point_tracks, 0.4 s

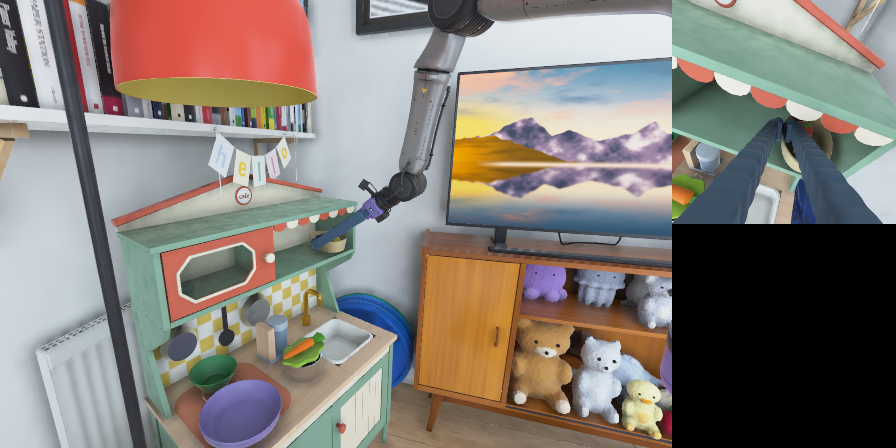R -56 63 1156, -64 43 64, 51 -39 77, 4. Camera 1209, -1 -97 -24
0: (340.8, 226.5, 1.079)
1: (317.9, 241.6, 1.147)
2: (321.4, 238.8, 1.165)

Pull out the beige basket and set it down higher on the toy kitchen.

0: (358.8, 228.4, 1.023)
1: (333.7, 243.9, 1.092)
2: (336.6, 241.4, 1.108)
